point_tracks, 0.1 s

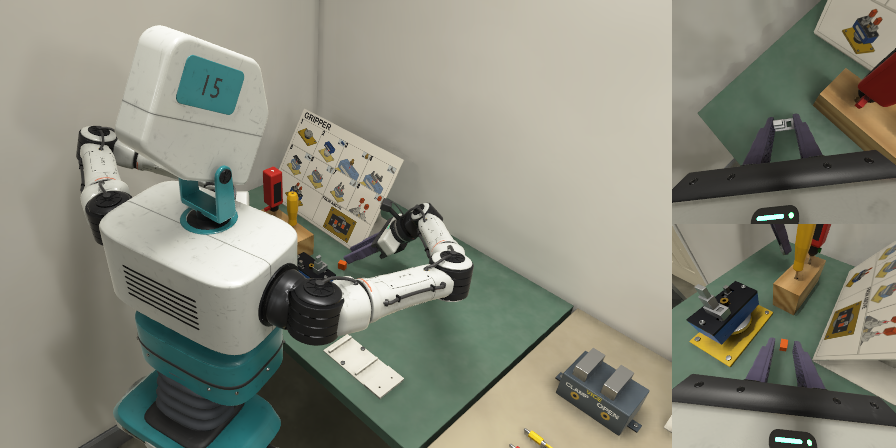R 45 82 1607, -69 37 63, 41 -52 75, 34. L -306 0 1696, -8 40 91, 100 -1 9, 34. Base. Camera 1068, 4 -81 -59
0: (384.3, 237.5, 1.532)
1: (347.8, 258.6, 1.587)
2: (355.5, 247.6, 1.628)
10: (224.3, 205.1, 1.586)
11: (237.7, 223.0, 1.698)
12: (218.7, 223.2, 1.693)
base: (0.000, 0.000, 0.000)

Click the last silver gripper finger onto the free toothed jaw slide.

0: (384.2, 237.5, 1.532)
1: (347.8, 258.5, 1.587)
2: (355.5, 247.5, 1.628)
10: (225.2, 205.7, 1.576)
11: (235.9, 224.3, 1.686)
12: (228.9, 223.7, 1.686)
